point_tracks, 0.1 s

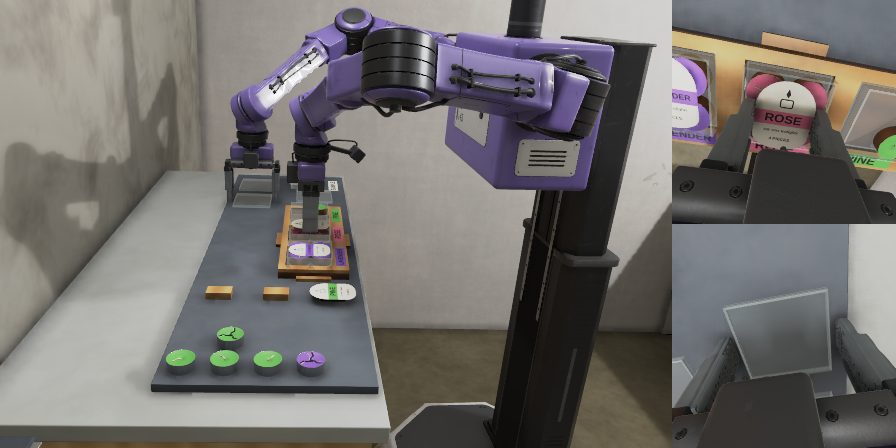R -195 -66 1348, -4 93 36, -100 -2 -6, 94. L -51 -8 1126, -4 93 36, -4 -36 93, 53. Base. Camera 454, 4 -93 -36
0: (251.3, 144.6, 1.305)
1: (276.2, 195.6, 1.351)
2: (227.1, 194.3, 1.345)
10: (310.8, 159.2, 1.083)
11: (309.1, 212.6, 1.160)
12: (309.1, 225.9, 1.092)
base: (0.000, 0.000, 0.000)

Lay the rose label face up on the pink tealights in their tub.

0: (251.3, 144.7, 1.306)
1: (272.3, 195.7, 1.351)
2: (231.0, 194.5, 1.345)
10: (310.6, 159.3, 1.083)
11: (308.8, 212.2, 1.163)
12: (309.1, 226.5, 1.089)
